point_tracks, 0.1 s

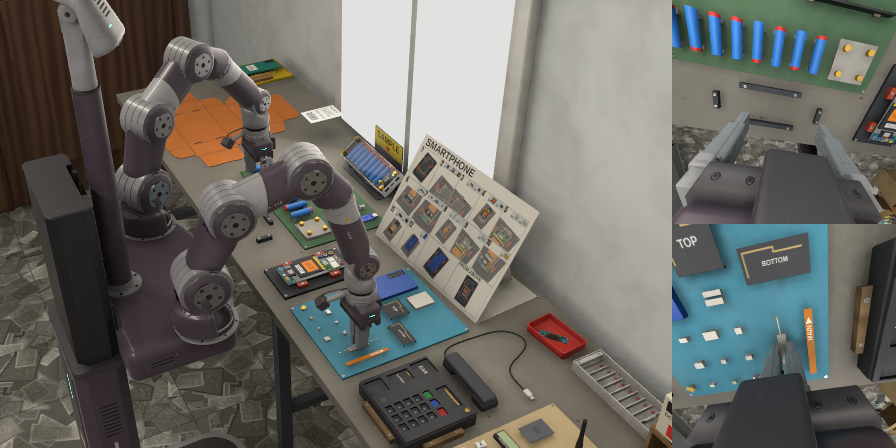R 52 259 1943, 0 82 58, 48 51 -72, 9. L -204 -126 2297, -1 82 58, 46 51 -72, 94. Base. Camera 1354, 0 -82 -58
0: (359.5, 297.7, 1.874)
1: (355.1, 335.1, 1.953)
2: (361.6, 343.0, 1.932)
10: (255.6, 135.3, 2.228)
11: (266.6, 185.6, 2.256)
12: (249.2, 165.2, 2.338)
base: (0.000, 0.000, 0.000)

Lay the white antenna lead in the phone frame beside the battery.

0: (359.7, 299.4, 1.876)
1: (355.3, 336.7, 1.956)
2: (361.9, 344.7, 1.935)
10: (255.7, 135.4, 2.228)
11: (266.6, 185.6, 2.256)
12: (249.3, 165.2, 2.338)
